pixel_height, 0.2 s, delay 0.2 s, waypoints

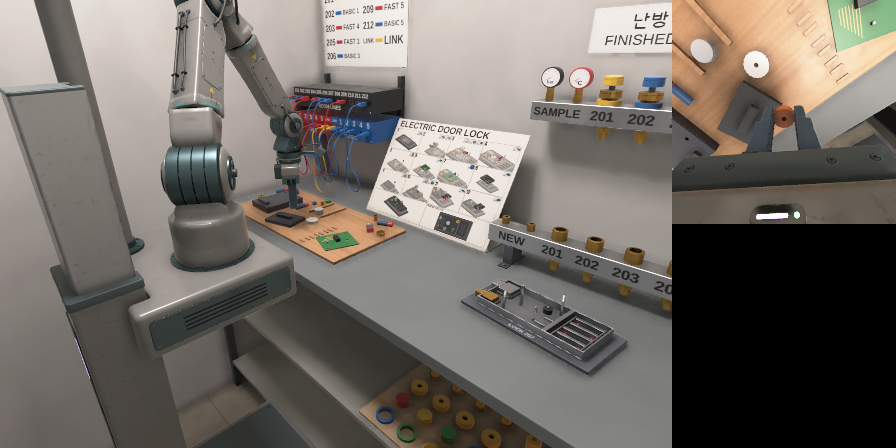R -141 420 1135, 0 100 0, 8 0 -100, 23. Base. Camera 511, -2 40 92, 100 5 0

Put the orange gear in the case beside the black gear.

R319207100500502500496 B500500500
